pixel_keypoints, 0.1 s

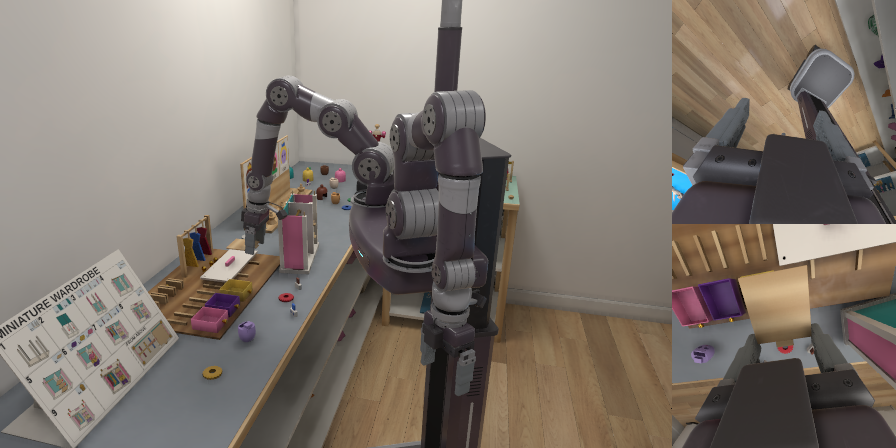R -258 66 1672, -13 90 41, 24 -37 90, 73. L 214 293 1039, 1 92 38, -48 -33 81, 94. Base. Camera 867, -1 -93 -38

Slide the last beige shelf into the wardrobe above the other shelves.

R434462497427522499436507494 L611642500589696500626744500 B500500500
